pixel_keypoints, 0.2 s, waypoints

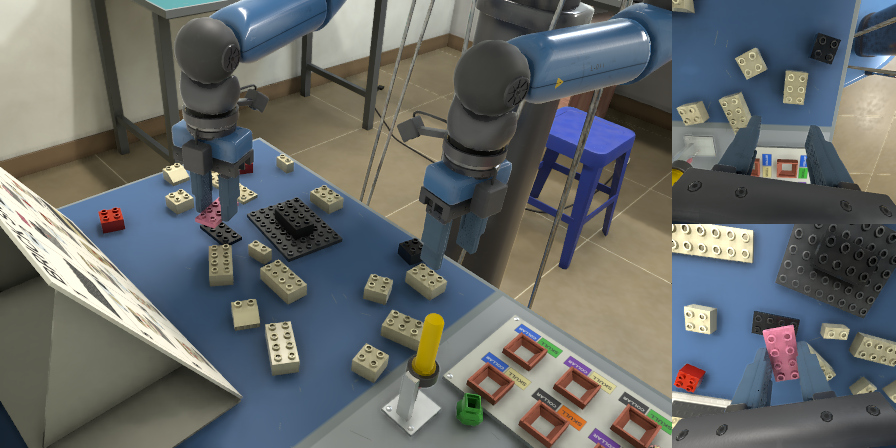R -169 -26 810, -7 80 60, 91 29 -28, 31. L 143 30 717, -7 80 59, 82 -30 49, 52. Base. Camera 539, 7 -80 -59

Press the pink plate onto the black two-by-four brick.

R406350516403461507416464523 L632411500 B500500500
